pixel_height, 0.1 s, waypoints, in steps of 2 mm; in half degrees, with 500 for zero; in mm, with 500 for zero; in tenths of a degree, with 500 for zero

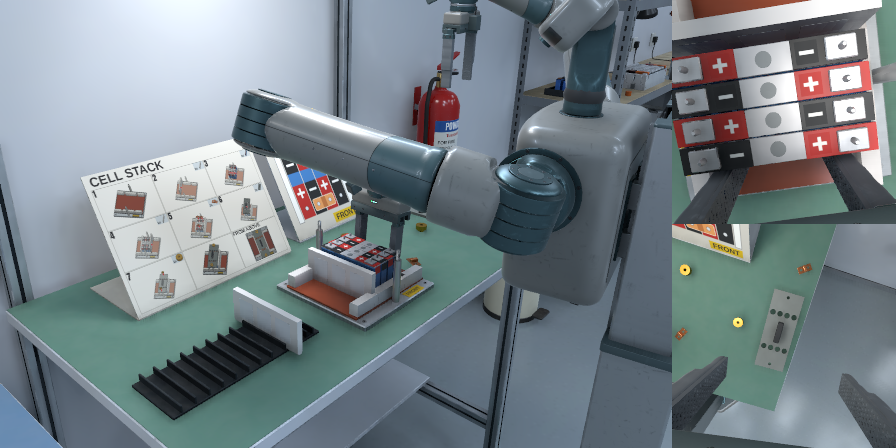R 315 281 1595, 0 100 0, 54 0 84, 128. L 93 626 1218, -5 100 -6, -75 0 67, 80. Base. Camera 1510, 0 40 92, 100 -1 0

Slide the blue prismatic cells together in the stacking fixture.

R456078614500500500500 L371265442499500500500 B500500500
